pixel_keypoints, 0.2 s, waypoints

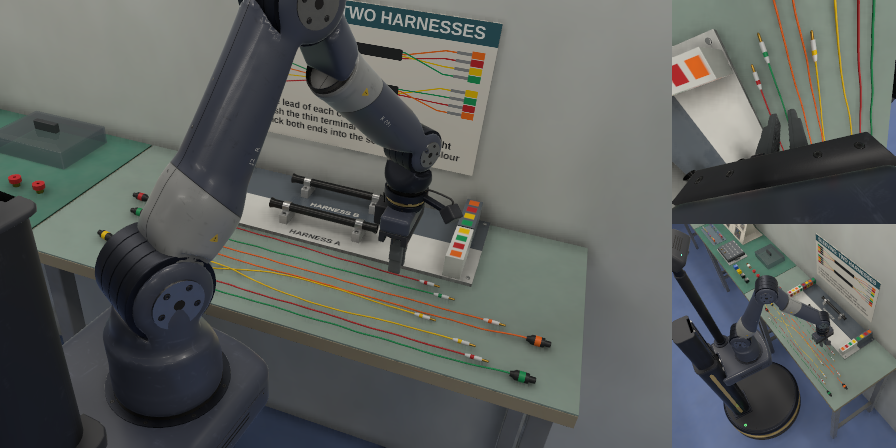R 104 65 1071, -5 83 56, -36 51 -78, 14. Base. Camera 691, 6 -83 -55

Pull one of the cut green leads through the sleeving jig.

R568497519563574518557590518 B500499500
